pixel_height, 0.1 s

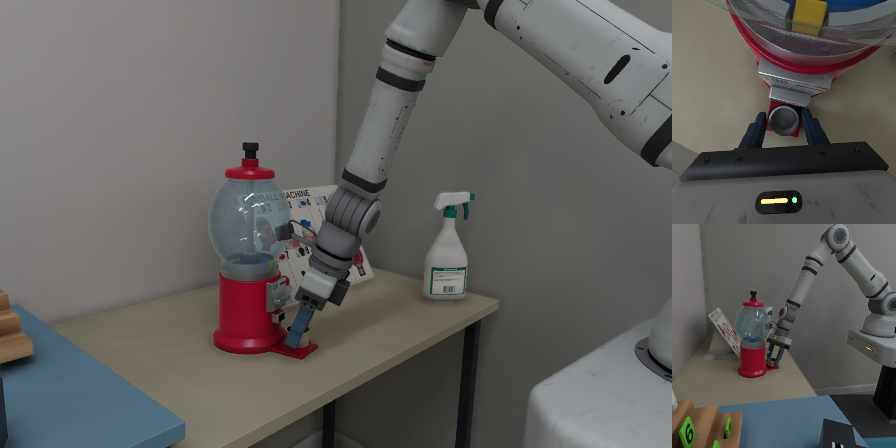R -52 340 812, -37 93 6, 15 0 99, 49. Camera 372, 1 19 98, 100 -3 0

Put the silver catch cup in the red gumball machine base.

R301321050
